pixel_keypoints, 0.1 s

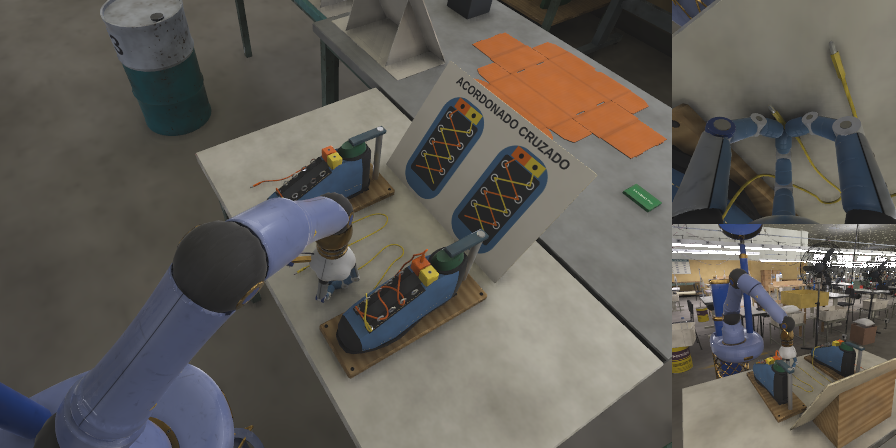R -7 136 976, 0 61 79, 44 -71 55, 1, tips 0 -10 132, 10 5 132, -4 2 132. Base. Camera 856, 0 -61 -79

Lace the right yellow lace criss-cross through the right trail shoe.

R495546500495596502497589499t500504498i493497496m506497495 B500500500
